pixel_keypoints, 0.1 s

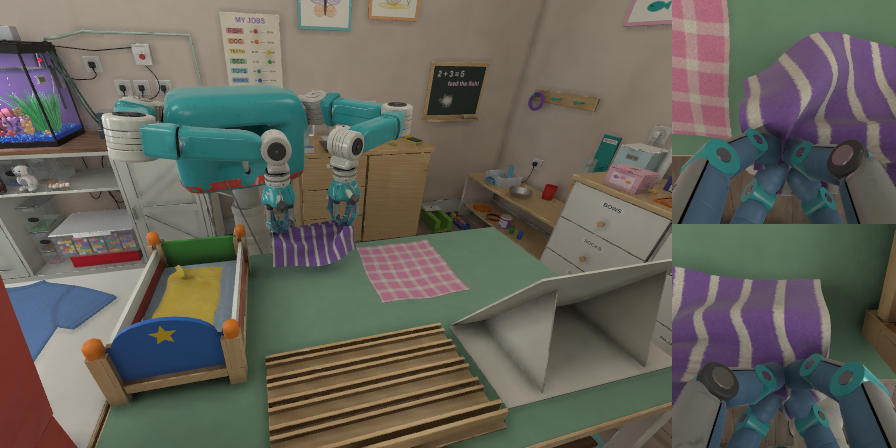R -144 10 801, -3 86 50, -86 -28 43, 2, tips 0 -8 122, 9 0 122, 0 8 123, -10 0 123. L 19 -7 840, -2 87 50, -52 42 -75, 0, tips 0 8 123, 10 0 123, 0 -6 123, -12 0 121. Base. Camera 546, 3 -87 -50

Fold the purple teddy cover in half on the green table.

R440433522446497522441495518t500515490i480500486m500475482r524500483 L505428521502490520506486520t500483489i474500483m500523483r517500488 B500500500
